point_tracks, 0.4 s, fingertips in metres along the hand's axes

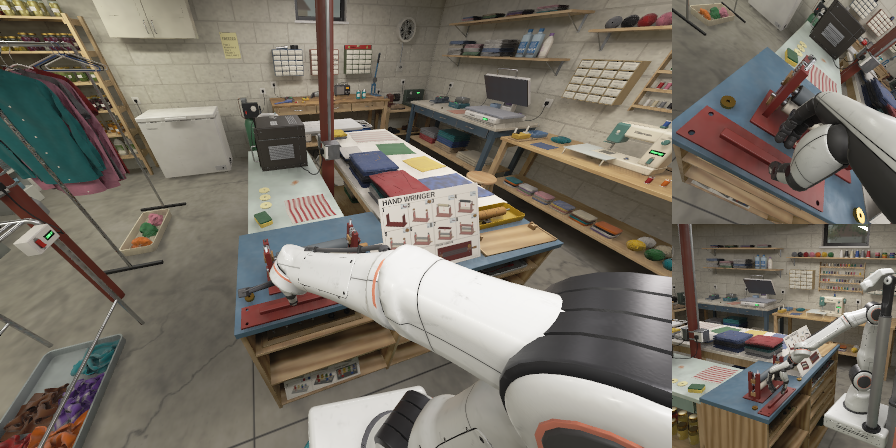R -138 216 705, 0 79 62, -29 -59 75, 35, tips 21 38 176, 33 94 178, 9 94 178, -14 57 94, -30 55 84. Base. Camera 676, 0 -79 -62
0: (285.7, 266.3, 0.631)
1: (292.3, 299.0, 0.684)
2: (289.9, 284.7, 0.726)
3 thumb: (0.021, 0.038, 0.176)
4 index: (0.033, 0.094, 0.178)
5 middle: (0.009, 0.094, 0.178)
6 ring: (-0.014, 0.057, 0.094)
7 little: (-0.030, 0.055, 0.084)
base: (0.000, 0.000, 0.000)

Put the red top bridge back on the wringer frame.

0: (287.3, 272.8, 0.647)
1: (293.3, 304.3, 0.700)
2: (290.9, 290.0, 0.741)
3 thumb: (0.021, 0.038, 0.177)
6 ring: (-0.014, 0.057, 0.093)
